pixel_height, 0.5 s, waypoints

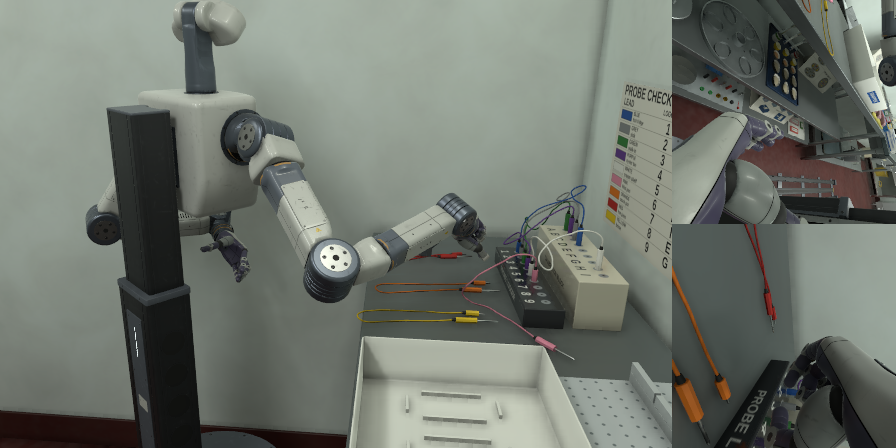R 358 506 1318, 68 71 17, -19 -5 98, 11, tips 17 29 107, 18 66 108, 6 43 75, -10 40 66, -21 39 60. L -299 576 1449, -24 4 -97, -87 -46 20, 96, tips 15 12 123, 21 -106 124, 4 -106 125, -13 -107 122, -28 -104 102. Base. Camera 591, 0 31 95, 100 -1 0

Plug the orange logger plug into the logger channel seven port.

R477266050497485489501t500499500i500500500m500500500r500500499l500500500 L223259015 B500500500
